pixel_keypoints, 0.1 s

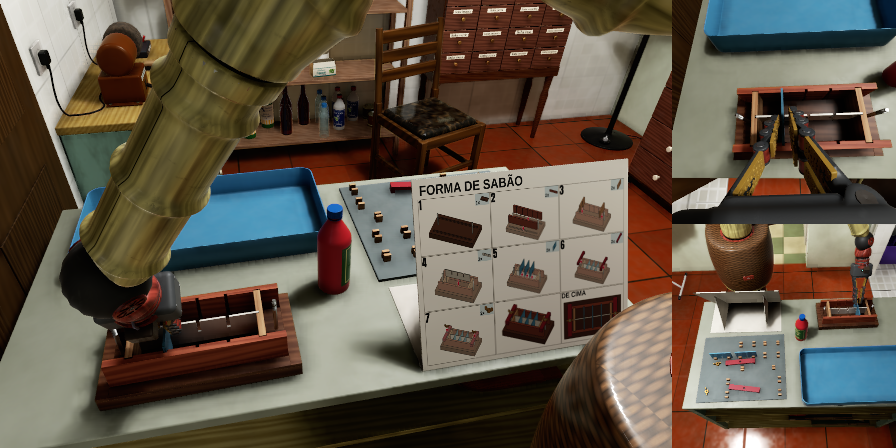R -261 144 730, -14 34 93, 97 -13 19, 15. Base. Camera 678, 1 -79 -61

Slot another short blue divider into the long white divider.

R323575496325607495349601497 B500500500
